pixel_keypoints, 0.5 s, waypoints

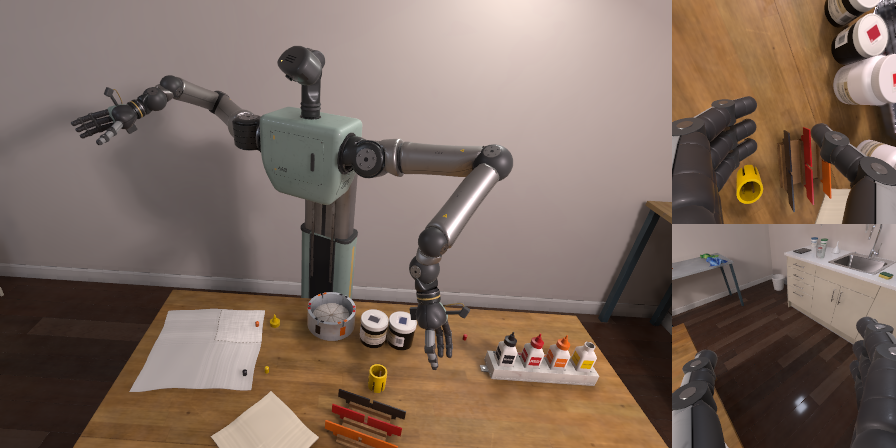R -758 -277 1239, -63 61 -47, -76 -37 53, 126, tips 0 -75 145, 23 74 147, 0 74 147, -23 74 147. L 262 343 1036, 16 99 6, -44 13 -89, 52, tips 0 35 144, 23 -34 147, 0 -34 147, -23 -34 146. Base. Camera 1007, 5 -87 -49

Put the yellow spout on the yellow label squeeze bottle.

R290337500266375500246357500 L529615518522690510529676521i500500499m500500500r500500500 B500500500
